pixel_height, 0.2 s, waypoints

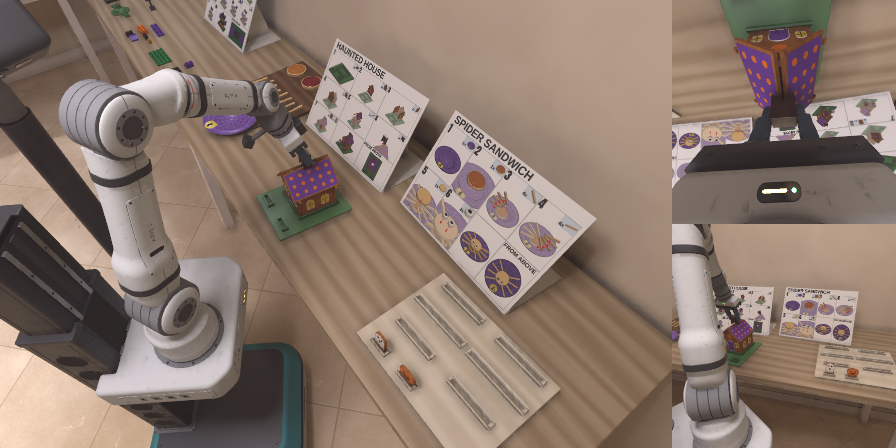R -121 742 822, 33 93 18, -47 0 88, 33. Base. Camera 912, -4 78 62, 100 5 0

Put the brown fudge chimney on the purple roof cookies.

R303157166500500500491 B500500500
